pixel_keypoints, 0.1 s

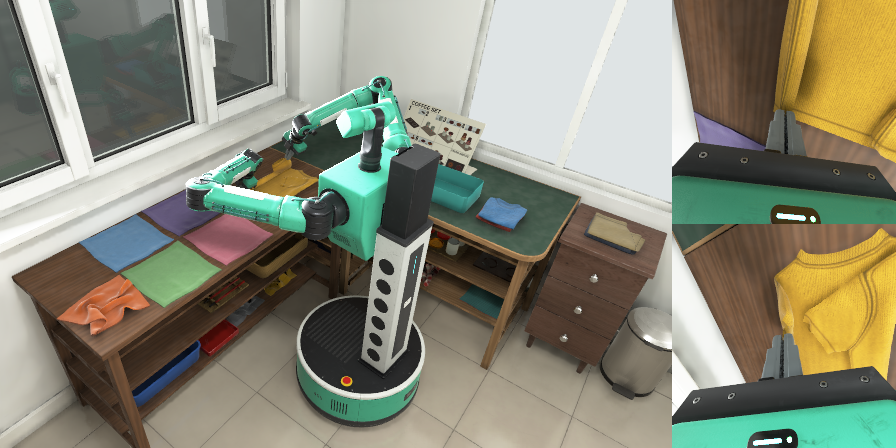R -222 -312 2222, -37 55 75, 66 72 -19, 2. L -421 -144 2094, -37 55 75, 68 71 -19, 1. Base. Camera 1963, 5 -80 -60

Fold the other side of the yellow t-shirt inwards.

R464380497454403498455405499 L413429498405453500404450498 B500500500
